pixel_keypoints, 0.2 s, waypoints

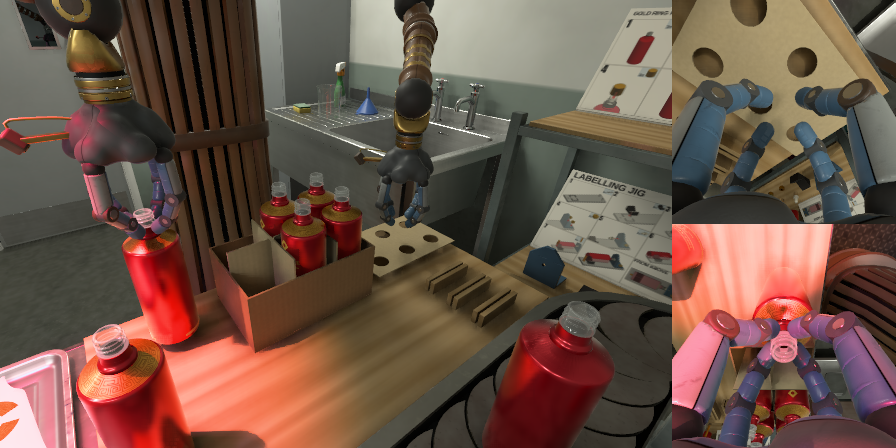R -292 -2 535, -1 87 49, 16 -49 86, 19, tips 0 -20 177, 19 0 177, -1 19 177, -20 0 177. L 162 -21 883, -1 87 49, -59 -40 70, 42, tips 0 30 179, 30 0 179, 0 -31 179, -31 0 179. Base. Camera 519, 1 -87 -49

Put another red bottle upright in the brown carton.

R277329453297460470308449447t500523484i467500476m500468477r533498476 L568419500t500500500i500500500m500500500r500500500 B500500500
